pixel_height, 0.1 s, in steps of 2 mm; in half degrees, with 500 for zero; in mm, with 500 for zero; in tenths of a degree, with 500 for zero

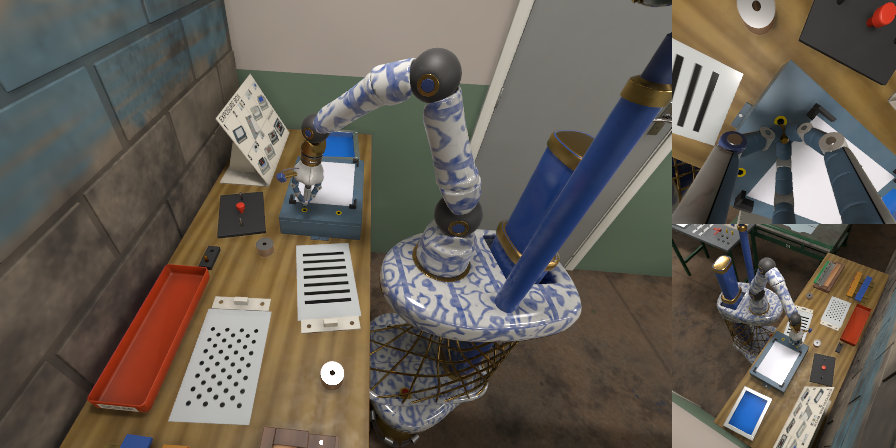R -75 653 805, -15 99 7, -6 -8 99, 4, tips 0 -10 146, 8 5 146, -9 5 146. Base. Camera 1612, 2 68 73, 100 -3 0

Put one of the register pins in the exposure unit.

R305198479500500499499t500516492i482489487m519489487 B500500500
